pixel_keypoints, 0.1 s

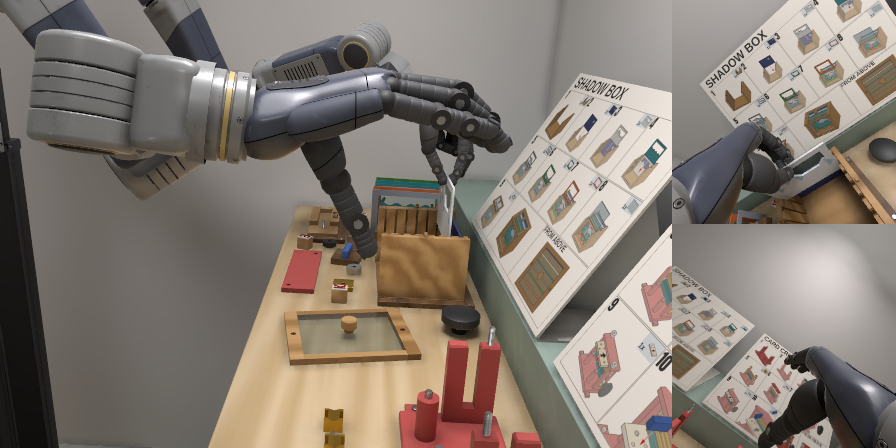R 64 -25 444, 68 67 31, 72 -68 -14, 96, tips 15 -12 123, 21 106 124, 4 106 125, -13 107 122, -28 104 102. L 176 -75 948, 10 96 28, -99 8 8, 0, tips 14 -40 124, 23 -54 126, 6 -54 125, -10 -43 56, -22 -42 51. Base. Camera 406, 3 -95 -31

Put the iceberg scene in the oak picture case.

R473267500r500500500 L598340510601454509614451509t500488496i499506498m499506497r500500500l501501500 B500500500
